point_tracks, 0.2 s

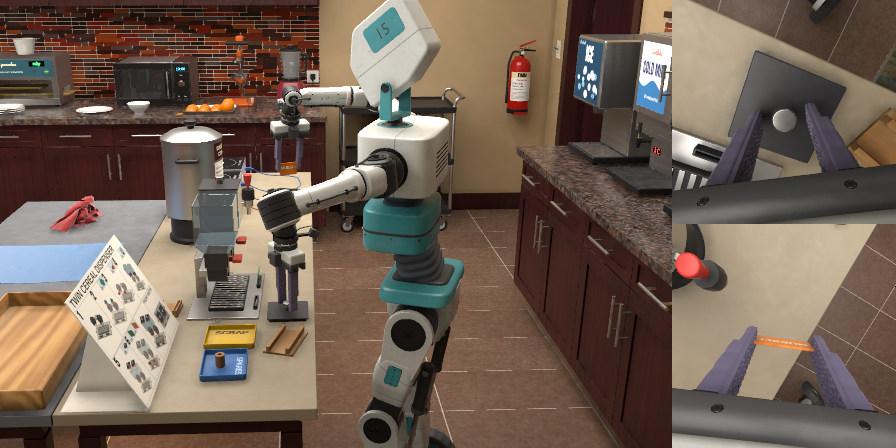R -169 -205 2622, -8 87 49, 92 -13 38, 63. L -136 221 2081, 1 95 33, 55 27 -79, 50. Base. Camera 1713, 0 -95 -32
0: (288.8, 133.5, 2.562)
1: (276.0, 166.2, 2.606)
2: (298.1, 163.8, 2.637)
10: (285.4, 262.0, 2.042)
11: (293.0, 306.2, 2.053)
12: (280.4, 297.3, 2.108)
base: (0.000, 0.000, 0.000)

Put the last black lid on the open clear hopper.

0: (288.7, 133.5, 2.562)
1: (276.8, 166.1, 2.607)
2: (297.3, 163.8, 2.636)
10: (285.5, 261.9, 2.041)
11: (290.2, 304.2, 2.065)
12: (283.1, 299.2, 2.096)
